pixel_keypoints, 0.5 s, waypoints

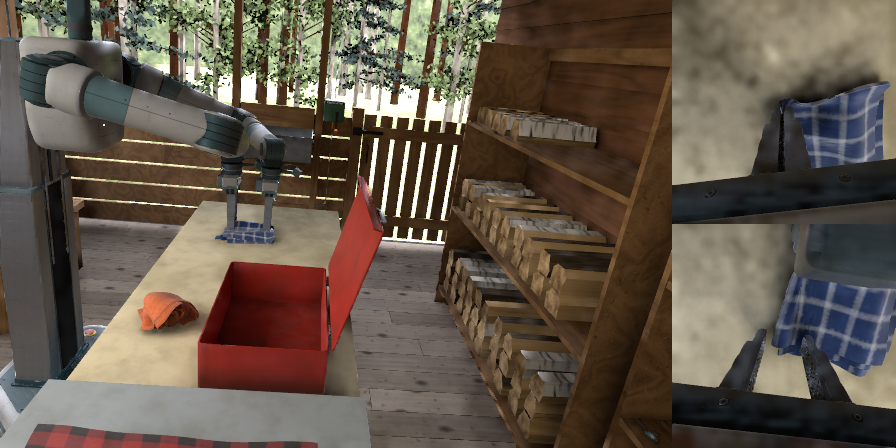R -345 -7 1633, -7 94 33, 8 34 -94, 46. L -230 6 1640, -12 94 33, 9 34 -94, 3. Base. Camera 1386, 9 -94 -33

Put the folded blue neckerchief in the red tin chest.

R396442501397489501395499502 L433451500430503503431501497 B500500500
